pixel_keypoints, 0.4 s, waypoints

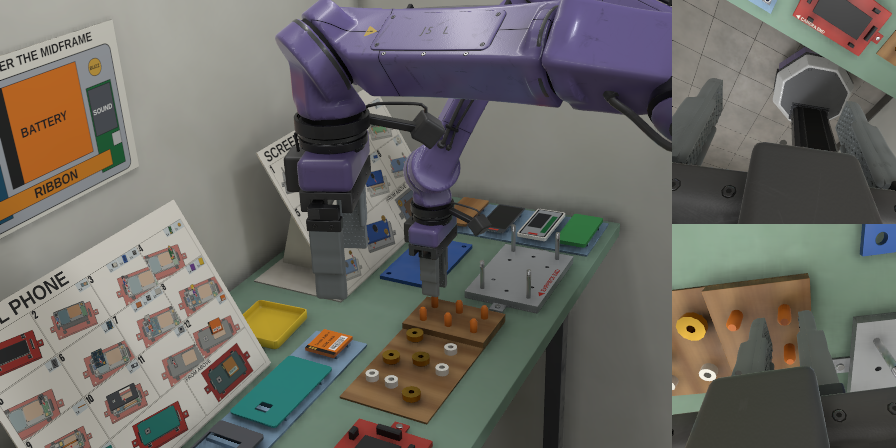R 166 101 1496, 7 90 43, 46 -41 79, 24. L 7 35 878, 7 90 43, 21 -43 88, 94. Base. Camera 803, -7 -90 -43

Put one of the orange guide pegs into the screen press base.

R595516508592619508602601508 L497382500
